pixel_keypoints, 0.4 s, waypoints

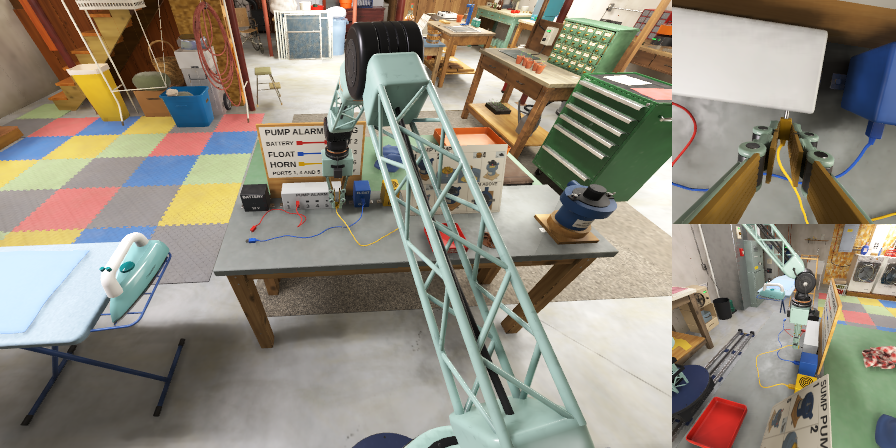R 4 -94 1185, 0 73 69, 100 -4 4, 14. Camera 824, 0 -72 -69

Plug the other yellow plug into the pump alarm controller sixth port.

R500428515497462515502462515
